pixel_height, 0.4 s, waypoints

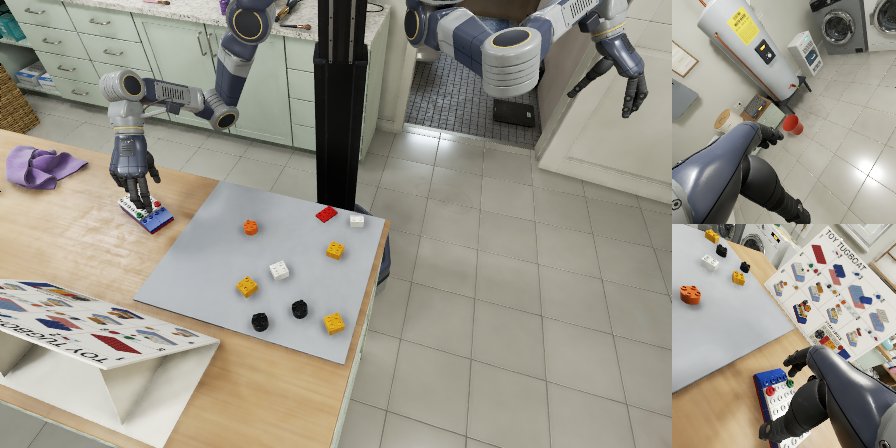R -428 631 630, 0 100 -3, 11 -3 -99, 82, tips 17 -3 125, 21 101 125, 5 88 125, -10 40 66, -21 39 59. L 604 441 747, 0 100 0, -76 1 65, 96, tips 15 12 123, 21 -106 124, 4 -106 125, -13 -107 122, -28 -104 102. Base. Camera 702, 2 76 65, 100 -2 0

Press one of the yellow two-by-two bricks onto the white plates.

R150191070500500500514t498491498i503504499m502518500r500500500l500500500 L599101261 B500500500
